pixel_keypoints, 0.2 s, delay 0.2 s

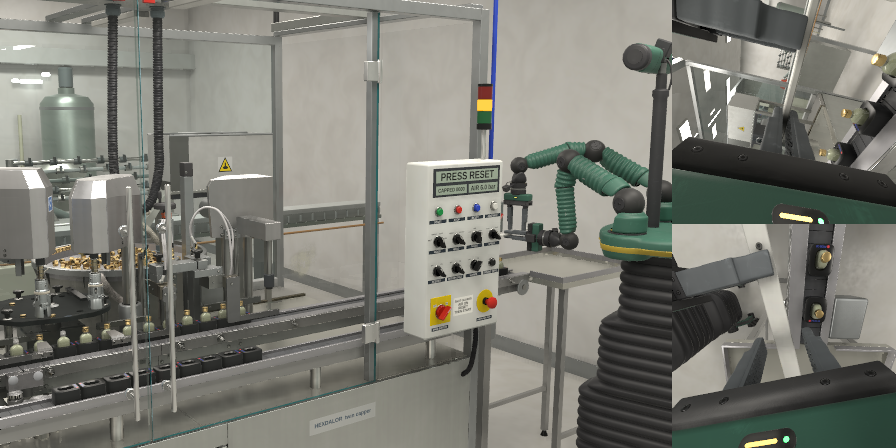R 763 15 3215, 0 99 15, -78 -10 62, 50. L 708 41 3144, -78 -9 62, 0 99 15, 7. Base. Camera 1693, 0 -99 -15

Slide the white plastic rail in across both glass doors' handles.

R685436499690480496674476501 L697515500669513499670509500 B500500500
